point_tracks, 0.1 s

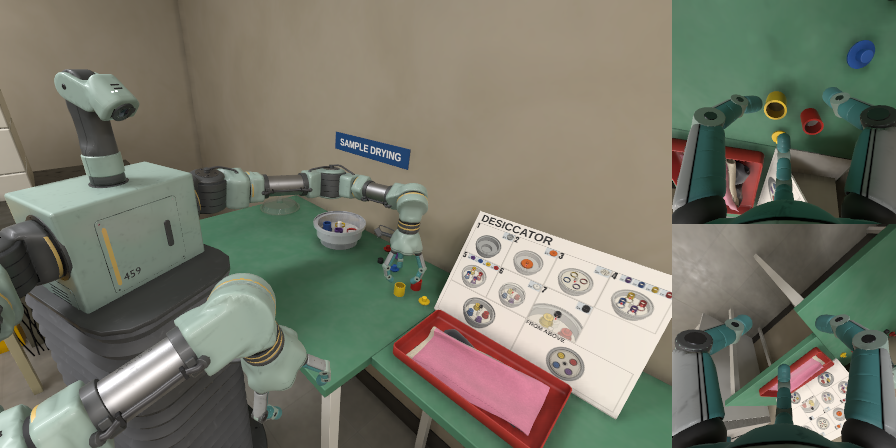R -74 265 550, 16 68 72, 45 -69 56, 80, tips 0 -48 147, 41 24 147, -42 24 147. L 195 151 973, -3 90 43, 8 -43 90, 69, tips 0 56 147, 31 -18 147, -30 -18 147. Base. Camera 616, 3 -90 -44
0: (269.4, 352.5, 0.464)
1: (274.3, 411.3, 0.522)
2: (305.9, 353.5, 0.578)
3: (0.000, -0.048, 0.147)
4: (0.041, 0.024, 0.147)
5: (-0.042, 0.024, 0.147)
10: (405.8, 238.2, 0.921)
11: (399.2, 265.7, 1.013)
12: (402.3, 282.8, 0.933)
13: (0.000, 0.056, 0.147)
14: (0.031, -0.018, 0.147)
15: (-0.030, -0.018, 0.147)
base: (0.000, 0.000, 0.000)

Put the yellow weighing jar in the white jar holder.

0: (269.3, 352.5, 0.464)
1: (274.2, 411.3, 0.522)
2: (305.9, 353.4, 0.578)
3: (0.000, -0.049, 0.147)
4: (0.042, 0.024, 0.147)
10: (405.7, 239.3, 0.922)
11: (399.2, 266.6, 1.014)
12: (402.2, 283.8, 0.934)
15: (-0.031, -0.018, 0.147)
